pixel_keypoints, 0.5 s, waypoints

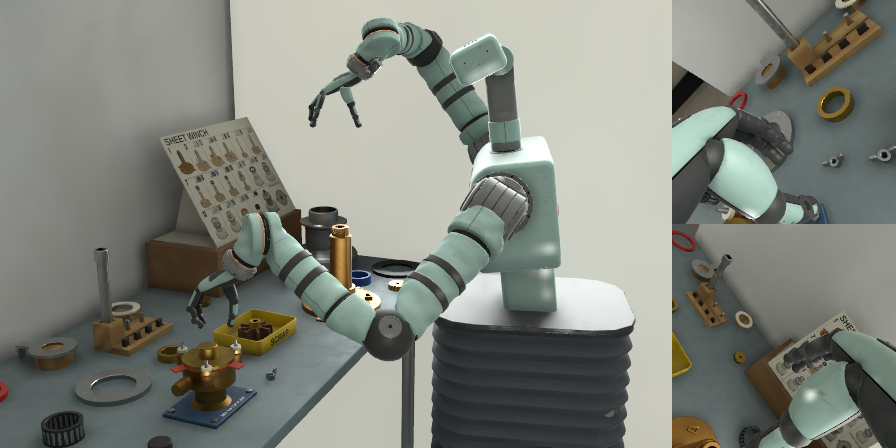R -1 -218 1682, 1 97 26, -98 -4 20, 81, tips 13 -10 103, 18 89 104, 3 90 105. L -226 182 1467, 1 96 26, 99 2 -12, 42, tips 12 -12 104, 18 -67 106, 4 -67 105. Base. Camera 667, -1 -97 -26

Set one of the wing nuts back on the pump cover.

R498264500 L382592548401682542370675551t500501500i500499500m500500500 B500500500
